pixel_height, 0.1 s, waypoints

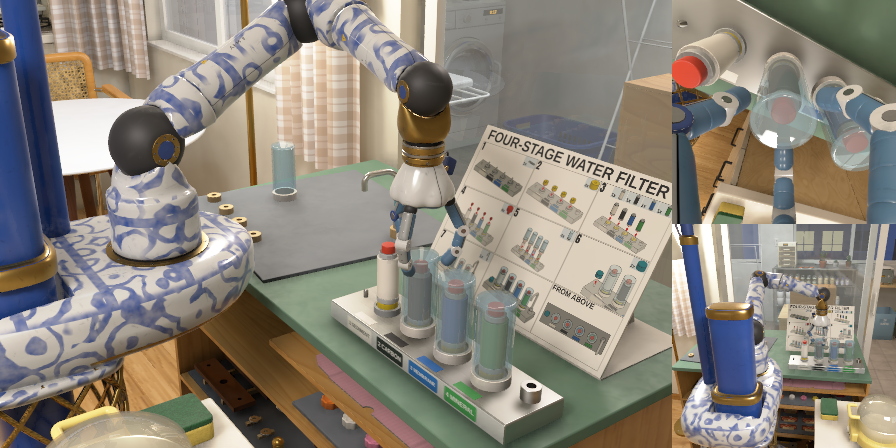R 120 497 1067, 1 100 1, 49 0 -87, 59, tips 0 -38 147, 32 18 146, -32 19 147. Base. Camera 659, 0 38 92, 100 1 0

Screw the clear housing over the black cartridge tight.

R420256162499391500499t500501500i500501500m500500500 B500499500
